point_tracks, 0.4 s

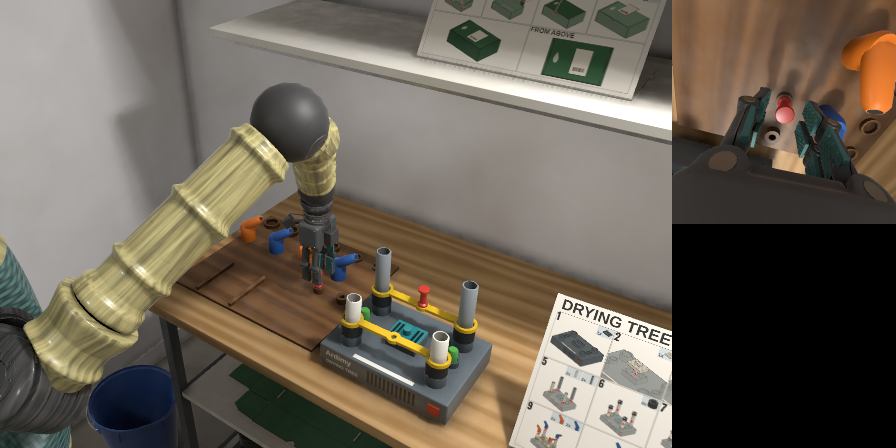R -42 111 1524, 0 84 54, 56 -45 70, 44. Camera 988, 0 -84 -54
0: (316.6, 227.2, 1.459)
1: (309.8, 275.7, 1.502)
2: (325.1, 262.4, 1.546)

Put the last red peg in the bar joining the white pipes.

0: (316.4, 228.7, 1.462)
1: (309.7, 277.0, 1.504)
2: (324.9, 263.7, 1.549)
